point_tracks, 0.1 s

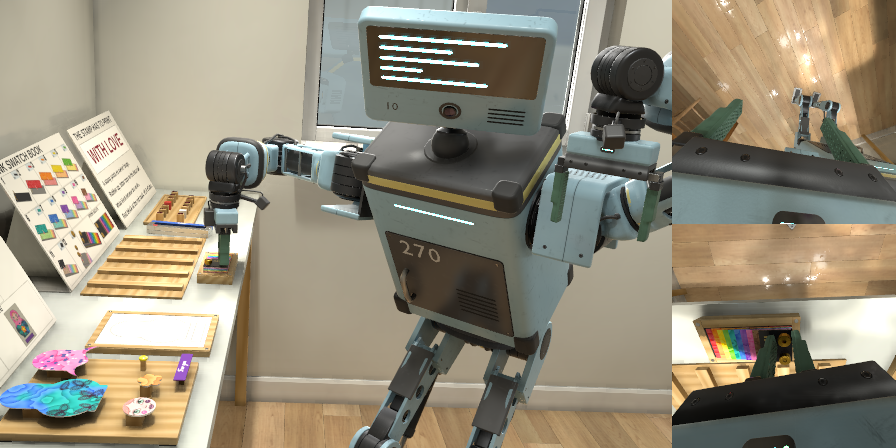R -254 76 1550, -7 96 27, 25 28 -93, 22. L 373 -2 972, -7 96 28, -80 -22 56, 110. Base. Camera 1378, 7 -96 -28
0: (223.7, 205.1, 1.518)
1: (221.7, 253.4, 1.570)
2: (223.5, 259.5, 1.531)
10: (613.3, 137.4, 0.938)
11: (553.0, 211.7, 1.008)
12: (646.1, 231.9, 0.936)
base: (0.000, 0.000, 0.000)

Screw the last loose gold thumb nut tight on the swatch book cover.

0: (224.1, 205.2, 1.518)
1: (217.3, 253.9, 1.565)
2: (228.0, 259.1, 1.536)
10: (613.4, 137.1, 0.939)
11: (553.0, 211.4, 1.008)
12: (646.2, 231.6, 0.936)
